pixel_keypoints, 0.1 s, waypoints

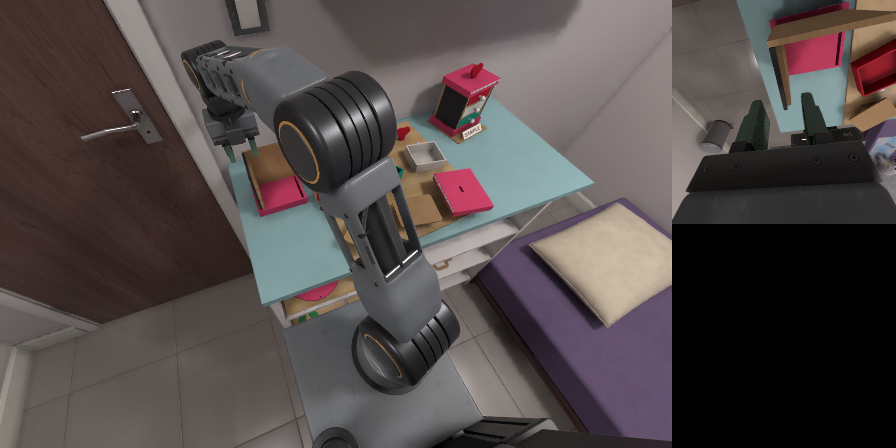R -215 -168 641, 0 54 84, 93 -31 19, 40. Base. Camera 1447, 0 -55 -83

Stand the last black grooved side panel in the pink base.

R391333530 B500500500
